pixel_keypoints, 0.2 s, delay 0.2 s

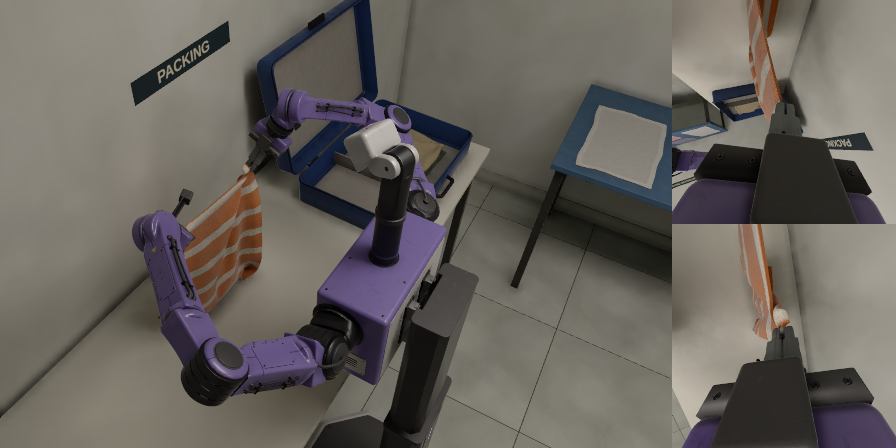R -222 -157 1623, -57 65 51, -76 -65 -2, 5. L -366 18 1438, -3 0 100, -77 -64 -2, 2. Base. Camera 1535, 5 -71 -70

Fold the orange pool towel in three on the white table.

R455385506437440505432434506 L351540506363537506368543505 B500500500
